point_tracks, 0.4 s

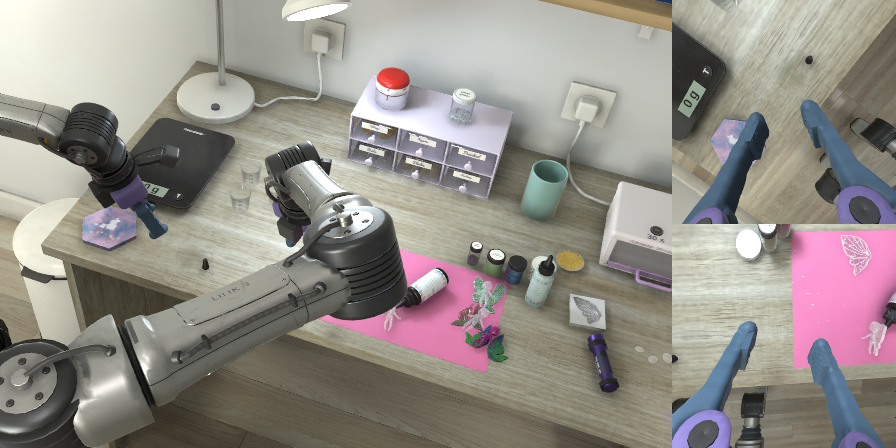R -40 37 1313, 8 53 85, 81 47 -36, 56. L -296 -9 1307, 22 55 81, 52 64 -57, 36. Camera 1053, 7 -70 -71
0: (301.7, 205.1, 1.212)
1: (291.3, 234.7, 1.327)
2: (328.9, 257.3, 1.300)
10: (116.1, 172.5, 1.211)
11: (156.0, 228.6, 1.291)
12: (142.4, 206.3, 1.324)

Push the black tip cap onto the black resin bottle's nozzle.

0: (368.6, 213.6, 1.216)
1: (353.1, 244.8, 1.330)
2: (389.5, 269.8, 1.298)
10: (147.2, 182.4, 1.220)
11: (185.1, 237.4, 1.301)
12: (170.8, 215.1, 1.333)
